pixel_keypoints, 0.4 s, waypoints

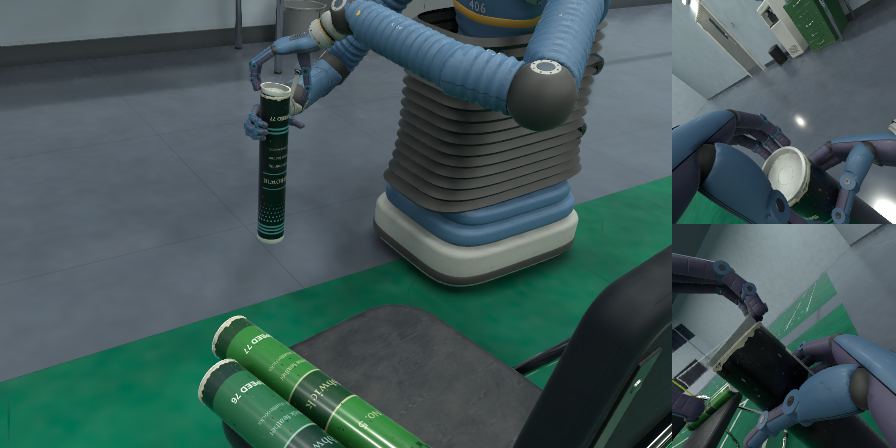R -126 -227 1530, 38 48 -79, -92 13 -36, 70, tips 15 -2 144, 22 84 143, 5 83 143, -10 86 139. L -123 -306 1507, -27 79 55, 96 25 11, 91, tips 15 12 141, 23 -95 142, 6 -93 142, -10 -96 137. Camera 1080, 7 -86 -50

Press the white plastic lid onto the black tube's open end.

R430325500460350498429354502t501520503i499484498m500492498r500497500 L455214495467299495418278494t500500500i500500501m500498500r500500500
